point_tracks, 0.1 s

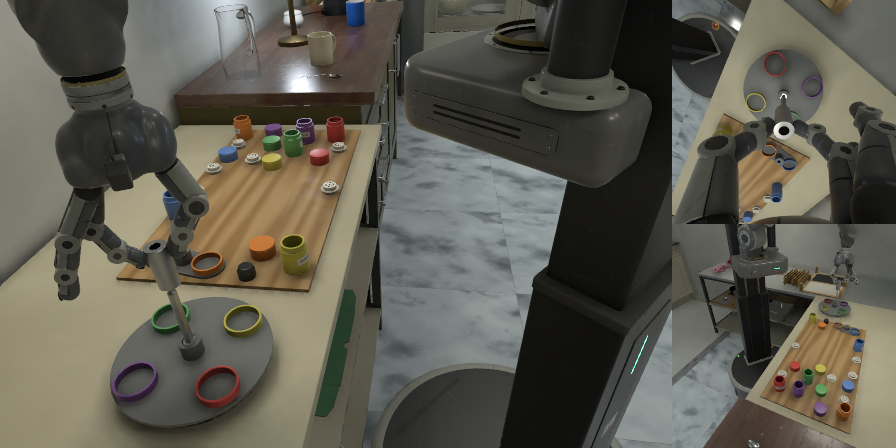R -215 27 555, 7 83 55, -94 24 -24, 21, tips 0 -23 176, 30 94 177, 0 20 178, -30 104 173. Base. Camera 533, -8 -82 -56
0: (121.1, 153.7, 0.489)
1: (171.5, 241.6, 0.560)
2: (136.2, 250.4, 0.550)
3: (0.000, -0.023, 0.176)
4: (0.030, 0.094, 0.177)
5: (0.000, 0.020, 0.178)
6: (-0.030, 0.104, 0.173)
base: (0.000, 0.000, 0.000)

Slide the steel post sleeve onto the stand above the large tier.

0: (123.6, 161.2, 0.494)
1: (166.6, 249.0, 0.564)
2: (144.8, 254.5, 0.558)
3: (0.000, -0.015, 0.173)
5: (0.000, 0.007, 0.173)
6: (-0.030, 0.108, 0.170)
